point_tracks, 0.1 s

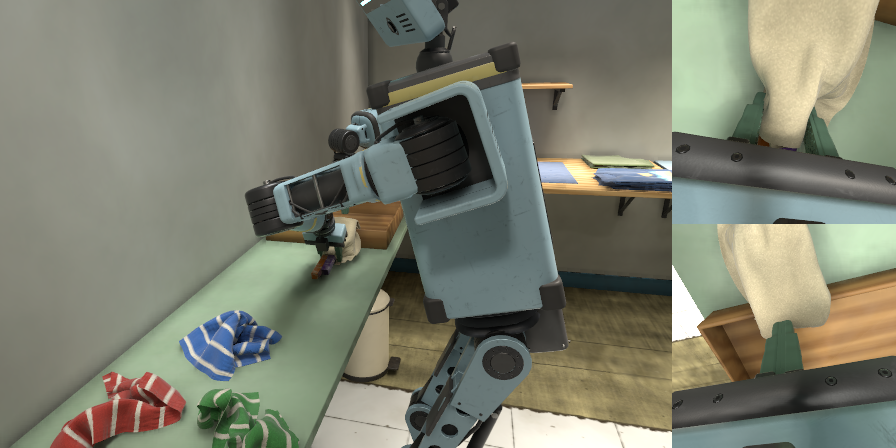R 28 -44 1459, 3 94 33, -96 -7 27, 0. L -13 92 1371, 17 67 73, 96 7 -28, 39. Base. Camera 548, -3 -95 -32
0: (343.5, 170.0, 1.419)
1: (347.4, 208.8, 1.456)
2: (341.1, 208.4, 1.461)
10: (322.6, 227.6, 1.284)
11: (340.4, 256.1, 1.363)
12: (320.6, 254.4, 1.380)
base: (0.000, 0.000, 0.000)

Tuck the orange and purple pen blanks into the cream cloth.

0: (343.4, 170.0, 1.419)
1: (347.4, 208.8, 1.456)
2: (341.1, 208.4, 1.461)
10: (322.6, 227.7, 1.285)
11: (338.8, 256.0, 1.365)
12: (322.2, 254.5, 1.379)
